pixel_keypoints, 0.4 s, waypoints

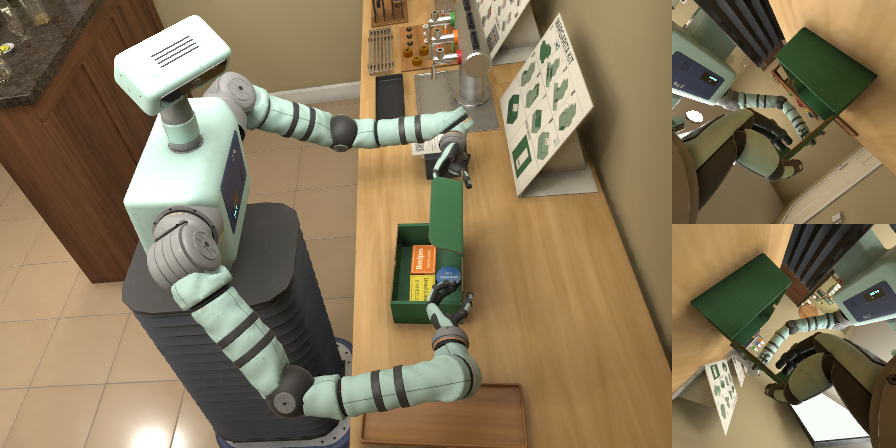R 241 134 1167, 65 -56 51, -75 -37 55, 24, tips 13 21 105, 18 57 105, 4 58 106. L 283 -82 1363, 42 66 -62, 90 -41 17, 24, tips 13 -21 104, 17 -57 105, 3 -58 105. Base. Camera 1116, -18 -68 -71

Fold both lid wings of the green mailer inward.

R586661501628606504613595498t500506500i500495500m500494500 L595398500628441499615450501t500494500i500506500m500505500 B500500500
